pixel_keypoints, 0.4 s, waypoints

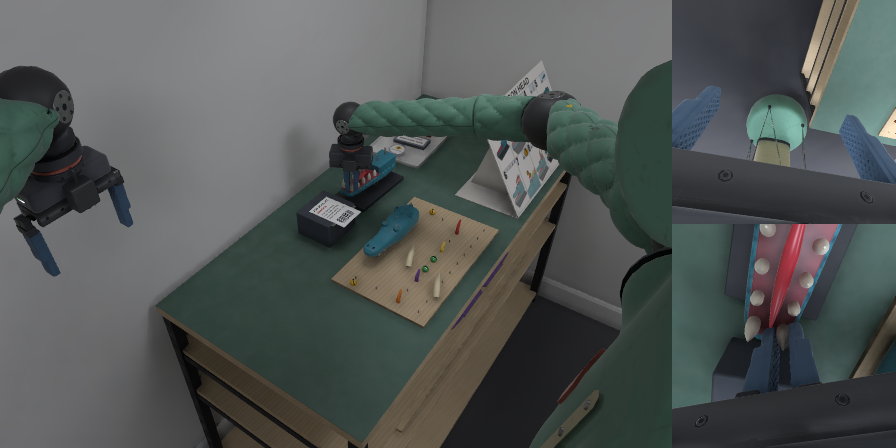R 44 -106 1557, 4 76 65, 98 8 -15, 11. L -342 23 780, 4 76 64, 58 -54 61, 110. Base. Camera 1007, -4 -76 -65

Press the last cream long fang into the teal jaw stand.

R514387499506440500523442499 L224417498292486499213564499 B500500500
